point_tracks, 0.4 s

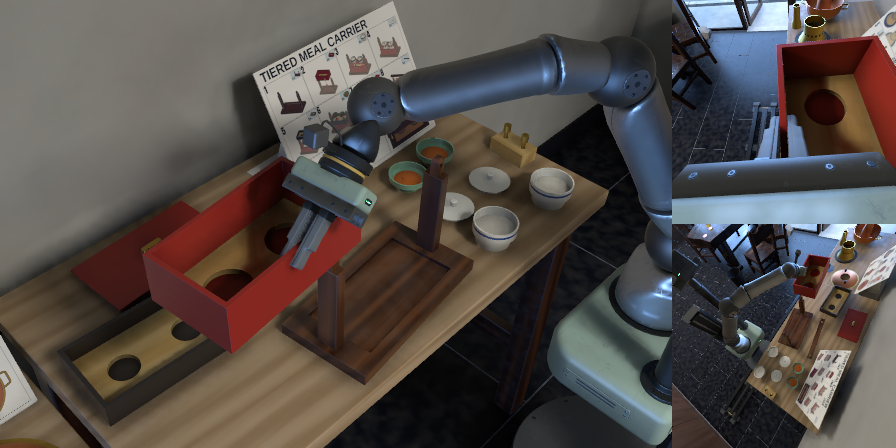R -54 42 1028, -48 88 -2, -79 -42 46, 8. Base. Camera 1849, 1 -74 -67
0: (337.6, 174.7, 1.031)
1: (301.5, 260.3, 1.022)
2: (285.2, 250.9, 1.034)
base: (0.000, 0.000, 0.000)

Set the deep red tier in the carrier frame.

0: (338.7, 173.5, 1.030)
1: (299.7, 257.5, 1.024)
2: (288.0, 250.6, 1.033)
base: (0.002, -0.099, 0.000)
